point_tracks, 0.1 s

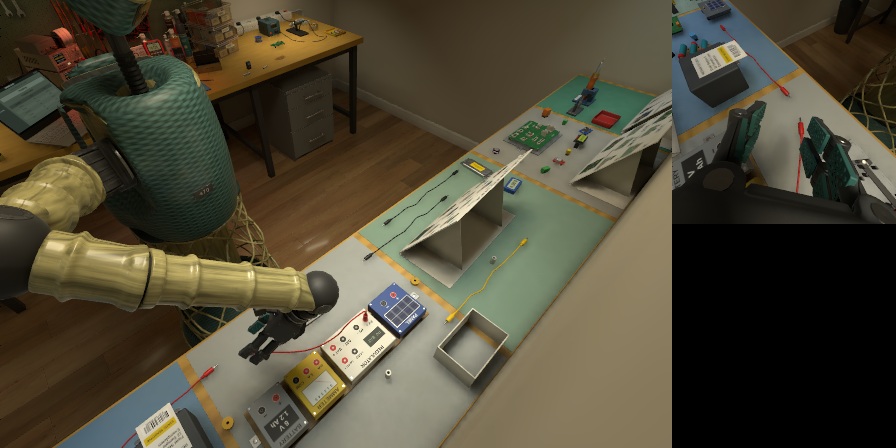R -188 279 804, -65 60 45, 9 -53 84, 56. Base. Camera 893, -3 -68 -73
0: (285.1, 317.3, 0.750)
1: (250.0, 355.8, 0.772)
2: (259.5, 329.0, 0.837)
base: (0.000, 0.000, 0.000)

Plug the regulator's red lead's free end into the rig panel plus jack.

0: (286.1, 321.7, 0.763)
1: (247.4, 356.1, 0.783)
2: (255.0, 327.9, 0.844)
